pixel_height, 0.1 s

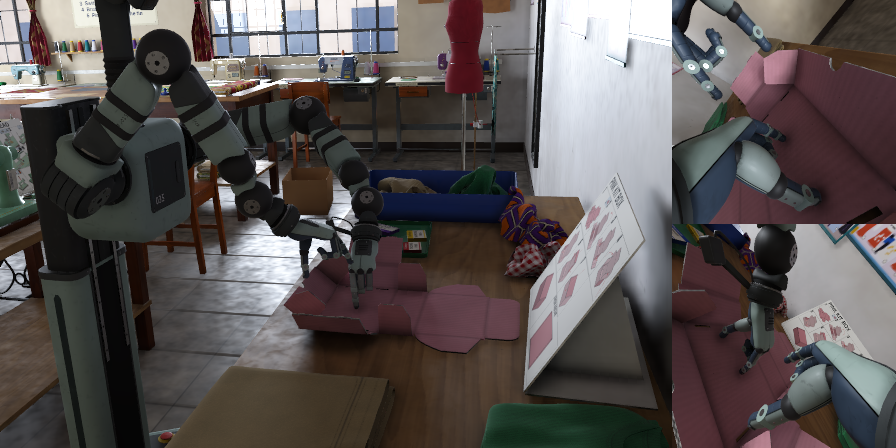R -34 467 1235, 22 97 2, 96 -22 16, 54, tips 13 -6 104, 13 84 105, 5 37 63, -8 34 56. L 26 561 1304, 0 100 -1, 14 1 99, 52, tips 15 7 103, 14 -78 106, 5 -36 63, -9 -34 56. Base. Camera 577, -1 29 96, 100 4 0

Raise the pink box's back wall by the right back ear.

R334264120495478503484t500511500i500488500m500500500r500500500 L357290031500476500501t500501501i500498500m500500500r500500500 B500500500
